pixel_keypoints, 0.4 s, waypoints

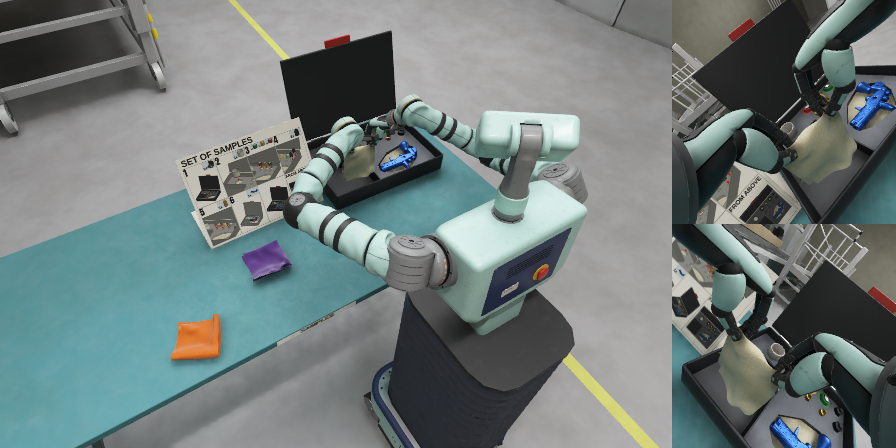R 116 -262 1519, -20 70 69, -66 -61 44, 0, tips 14 36 102, 18 48 104, 3 45 103. L 47 -233 1493, 17 55 82, 28 77 -57, 0, tips 15 -36 102, 17 -48 104, 3 -47 104. Base. Camera 1180, 0 -66 -75

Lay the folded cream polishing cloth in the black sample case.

R526325562520374558514367560t501511495i499490496m500498499 L491343564498383561497378560t500489495i499510496m500503499 B500500500
